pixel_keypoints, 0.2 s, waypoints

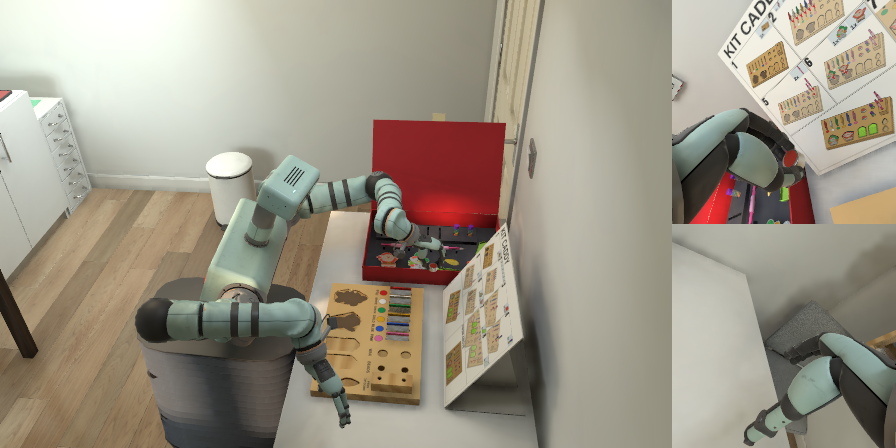R -6 378 1306, 4 80 59, 53 49 -70, 81, tips 13 -10 103, 18 89 104, 3 90 105. L 270 115 1734, 18 78 60, -97 23 -1, 18, tips 13 -24 104, 18 -56 105, 4 -54 105. Base. Camera 1266, -4 -81 -59

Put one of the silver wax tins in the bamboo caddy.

R494710500484743500509792500 L582529484581580484591578483t501491498i500505498m500502499 B500500500
